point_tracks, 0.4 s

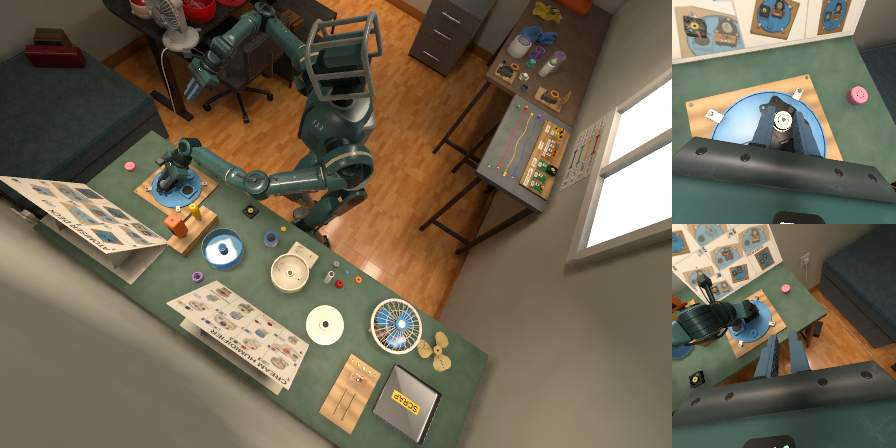R -535 -471 1191, -69 61 38, -57 -79 23, 15. L -668 -163 1259, -70 54 46, -48 -84 25, 25. Base. Camera 1273, 18 -38 -91
0: (206.6, 68.1, 1.145)
1: (191.0, 97.4, 1.187)
2: (186.5, 90.8, 1.195)
10: (177.3, 161.3, 1.204)
11: (160.3, 176.2, 1.264)
12: (164.3, 185.6, 1.253)
base: (0.000, 0.000, 0.000)

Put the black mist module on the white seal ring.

0: (206.6, 68.0, 1.145)
1: (191.0, 97.4, 1.187)
2: (186.5, 90.8, 1.195)
10: (177.5, 161.9, 1.207)
11: (161.6, 179.3, 1.264)
12: (163.4, 183.4, 1.259)
